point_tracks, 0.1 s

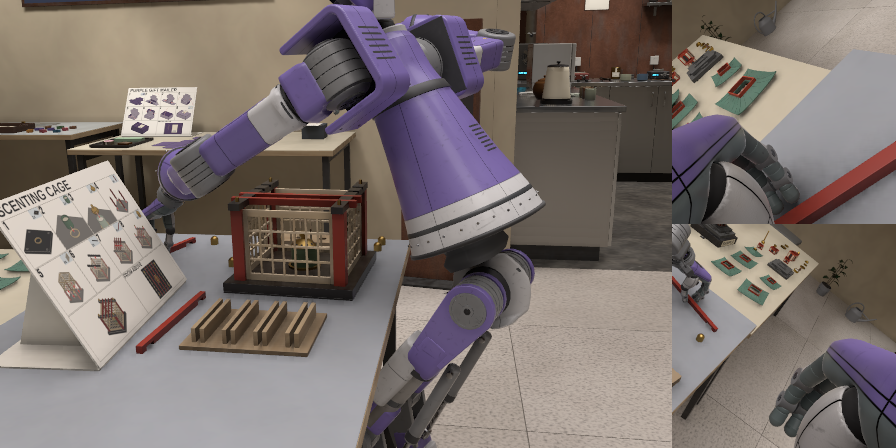R 20 -306 1807, 2 97 25, -99 -1 12, 24, tips 15 27 124, 23 66 125, 7 66 125, -10 40 66. L -428 60 1644, 3 97 25, 90 8 -43, 22, tips 15 -28 125, 24 -65 126, 6 -65 126, -10 -40 66. Base. Camera 481, -2 -97 -25
0: (341.7, 62.2, 1.777)
1: (350.6, 108.2, 1.805)
2: (334.4, 108.4, 1.810)
3: (0.015, 0.027, 0.124)
4: (0.023, 0.066, 0.125)
5: (0.007, 0.066, 0.125)
6: (-0.010, 0.040, 0.066)
10: (154.4, 199.3, 1.614)
11: (166.0, 248.4, 1.635)
12: (152.4, 246.7, 1.653)
13: (0.015, -0.028, 0.125)
14: (0.024, -0.065, 0.126)
15: (0.006, -0.065, 0.126)
16: (-0.010, -0.040, 0.066)
base: (0.000, 0.000, 0.000)

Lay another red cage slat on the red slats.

0: (341.7, 62.1, 1.777)
1: (350.8, 108.2, 1.804)
2: (334.3, 108.4, 1.809)
6: (-0.010, 0.040, 0.065)
10: (154.7, 201.4, 1.615)
11: (164.6, 250.2, 1.638)
12: (154.1, 248.8, 1.652)
13: (0.015, -0.033, 0.125)
14: (0.024, -0.060, 0.126)
15: (0.006, -0.060, 0.126)
16: (-0.010, -0.040, 0.067)
